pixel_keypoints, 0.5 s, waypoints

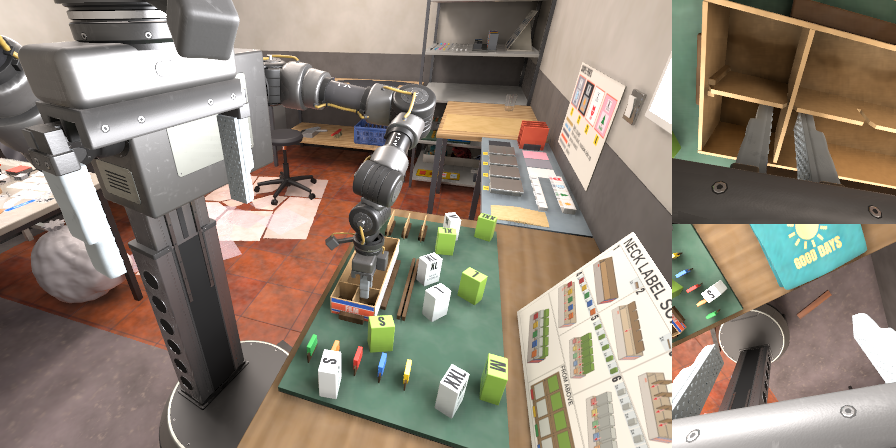R -116 -6 277, 1 86 51, -53 44 -73, 110. L 74 160 887, 0 86 51, 32 -48 81, 20. Base. Camera 648, -1 -86 -51

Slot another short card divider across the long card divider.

R302226501408441500263553500 L533507488533562489528577490 B500500500
